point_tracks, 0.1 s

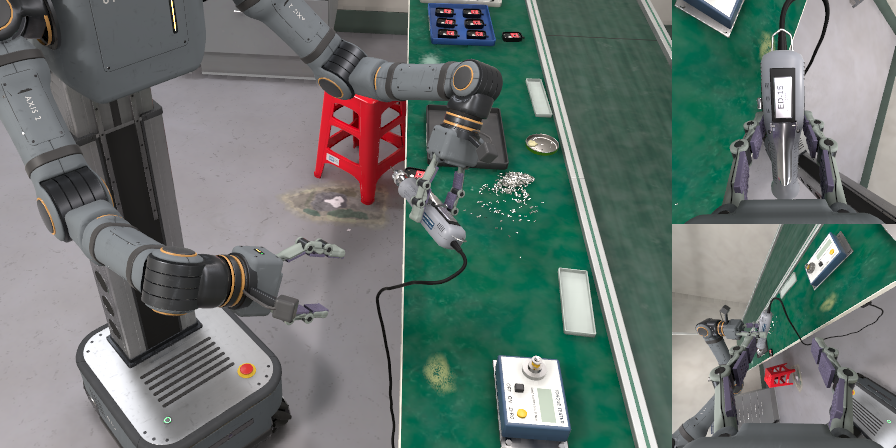R -16 77 1005, 74 5 67, -26 94 22, 74. L 163 -17 1261, -30 94 19, -85 -17 -51, 47. Camera 1787, 1 -75 -66
0: (250.5, 280.1, 0.925)
1: (332.5, 247.8, 0.995)
2: (314.4, 312.1, 1.015)
10: (454.1, 145.1, 1.239)
11: (415.4, 209.4, 1.244)
12: (446.3, 216.3, 1.278)

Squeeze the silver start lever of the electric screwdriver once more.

0: (250.4, 279.9, 0.925)
1: (332.3, 247.7, 0.995)
2: (314.3, 312.0, 1.015)
10: (462.4, 129.6, 1.292)
11: (422.7, 188.4, 1.312)
12: (446.6, 196.5, 1.329)
